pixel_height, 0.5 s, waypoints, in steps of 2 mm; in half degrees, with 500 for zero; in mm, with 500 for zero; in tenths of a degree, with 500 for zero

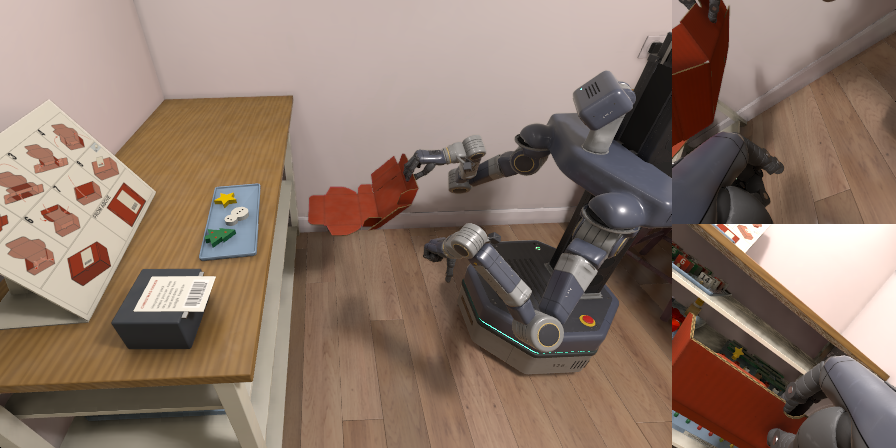R 252 701 1126, -56 83 1, -83 -56 1, 0, tips 16 41 124, 25 52 126, 7 53 125, -10 43 56, -22 42 51. L 309 820 800, 0 100 0, 24 0 -97, 59, tips 15 5 124, 15 -94 127, 7 -44 74, -10 -40 66, -21 -39 59. Base. Camera 1310, -1 63 78, 100 2 0

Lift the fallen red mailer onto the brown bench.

R409175308500500499500t504524490i495487494m498485491r500500500l501500500 L440264248500500500499i499496499m500500500r500500500l500500499 B500500500
